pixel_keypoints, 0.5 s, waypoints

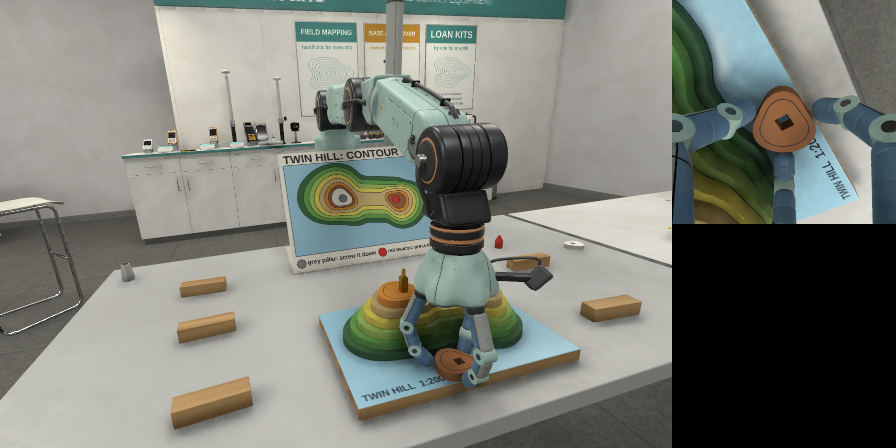R 149 171 427, 6 97 25, -70 22 -68, 49, tips 0 -33 147, 28 16 147, -27 16 146. Base. Camera 1128, -5 -96 -28

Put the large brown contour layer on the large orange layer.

R617570502625685491605718514t500504500i491495500m507495501 B500500500
